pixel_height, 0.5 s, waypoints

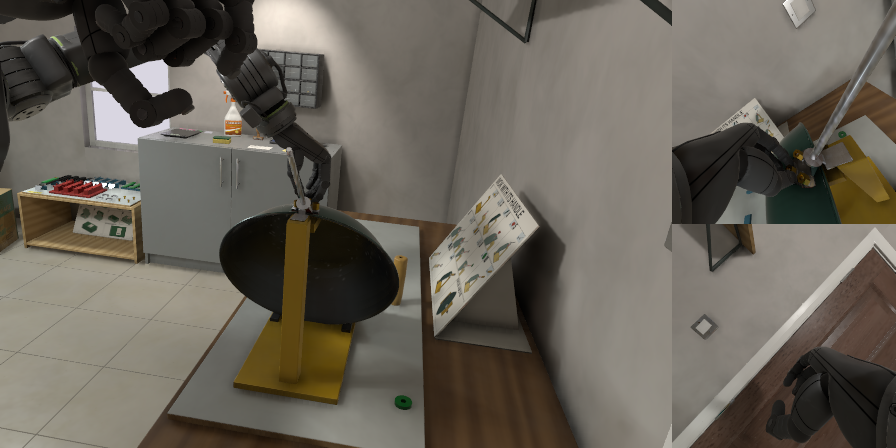R -62 29 264, 63 77 -10, 76 -64 -11, 11, tips 14 23 91, 14 56 92, 5 36 62, -8 34 55, -17 33 50. L -28 225 757, 0 100 0, -99 0 -13, 0, tips 13 -34 104, 18 -51 105, 4 -41 102, -10 -44 102, -23 -45 91. Base. Camera 538, 3 33 94, 100 -8 0

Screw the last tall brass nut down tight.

R212097509500500500501t500500500i501499500m500500500r500500500l500500499 L307196314500500500500t504472485i499516493m500502499r500501500l500500500 B500500500
